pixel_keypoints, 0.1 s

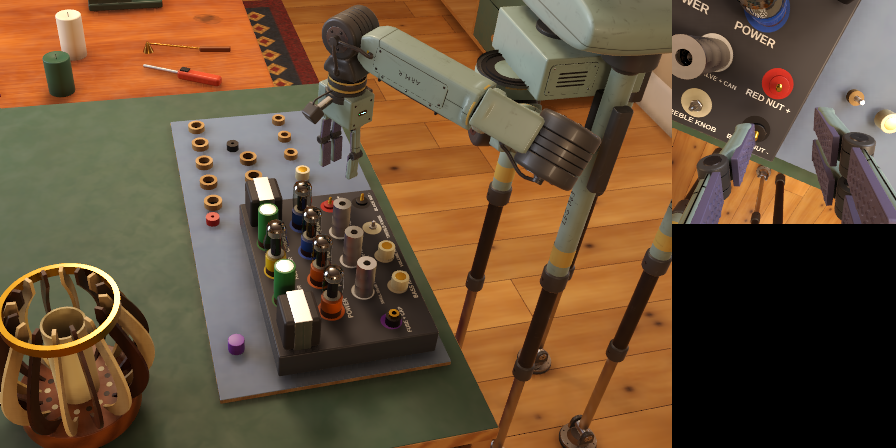R 9 -110 1374, -6 76 65, -65 -52 55, 44. Base. Camera 952, 6 -76 -65

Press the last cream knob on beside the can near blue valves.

R494303531501401531478376530 B500500500
